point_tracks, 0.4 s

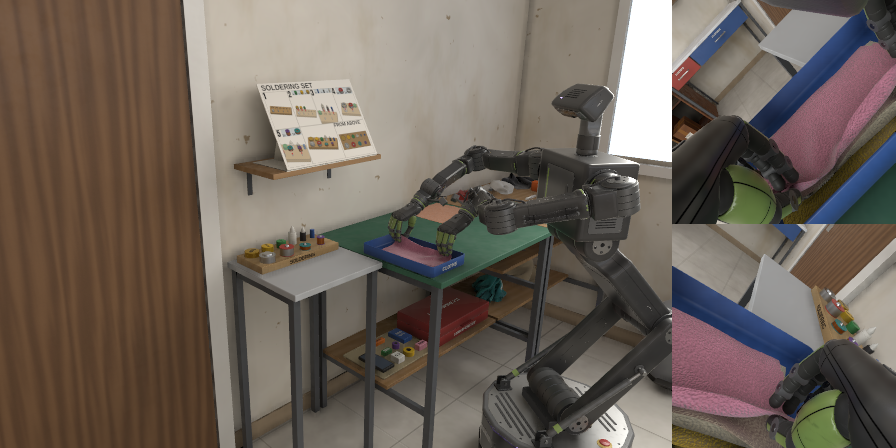R 240 55 1986, -18 96 20, -84 -5 -53, 6, tips 15 34 123, 21 55 125, 4 57 125, -13 57 122, -29 59 110. L 378 94 1867, -11 96 25, 87 -3 49, 5, tips 16 -37 124, 21 -57 126, 4 -57 125, -13 -57 122, -29 -60 110. Base. Camera 711, 0 -95 -31
0: (406.5, 206.4, 1.962)
1: (402.6, 237.8, 1.993)
2: (397.0, 237.6, 1.979)
3: (0.015, 0.034, 0.123)
4: (0.021, 0.055, 0.125)
5: (0.004, 0.057, 0.125)
6: (-0.013, 0.057, 0.122)
7: (-0.029, 0.059, 0.110)
10: (449.2, 216.6, 1.837)
11: (446.3, 249.7, 1.873)
12: (440.7, 250.0, 1.860)
13: (0.016, -0.037, 0.124)
14: (0.021, -0.057, 0.126)
15: (0.004, -0.057, 0.125)
16: (-0.013, -0.057, 0.122)
17: (-0.029, -0.060, 0.110)
base: (0.000, 0.000, 0.000)

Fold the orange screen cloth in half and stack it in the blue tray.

0: (404.7, 205.5, 1.959)
1: (405.8, 236.2, 2.002)
2: (396.6, 237.3, 1.981)
3: (0.015, 0.028, 0.125)
4: (0.021, 0.065, 0.126)
5: (0.004, 0.066, 0.125)
6: (-0.013, 0.065, 0.121)
7: (-0.027, 0.068, 0.110)
10: (448.1, 216.0, 1.833)
11: (448.1, 248.7, 1.875)
12: (438.6, 249.7, 1.855)
13: (0.015, -0.027, 0.125)
14: (0.021, -0.065, 0.125)
15: (0.004, -0.066, 0.125)
16: (-0.013, -0.065, 0.122)
17: (-0.027, -0.068, 0.109)
